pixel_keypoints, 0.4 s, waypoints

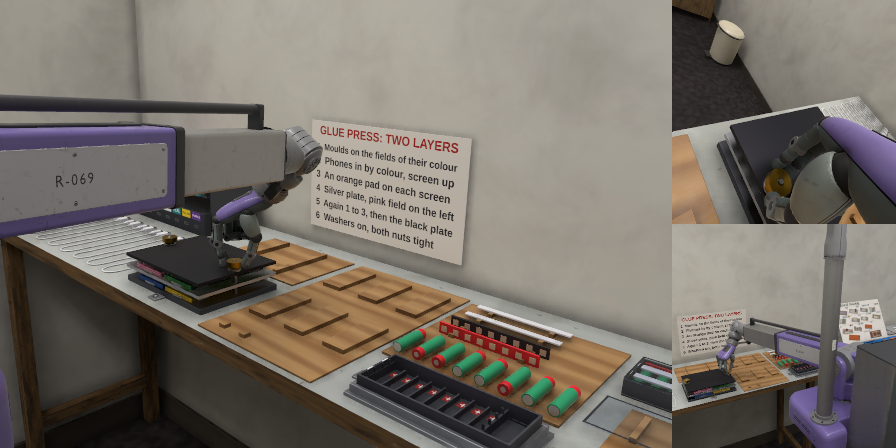R -181 64 1109, -3 96 26, -97 -8 21, 22, tips 15 29 122, 24 67 123, 6 66 123, -9 31 77, -18 32 69. Base. Camera 1237, 2 -96 -27

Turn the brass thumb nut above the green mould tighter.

R398455500404554497394550503t505533484i497479494m499480492r500498494l502499493 B500500500
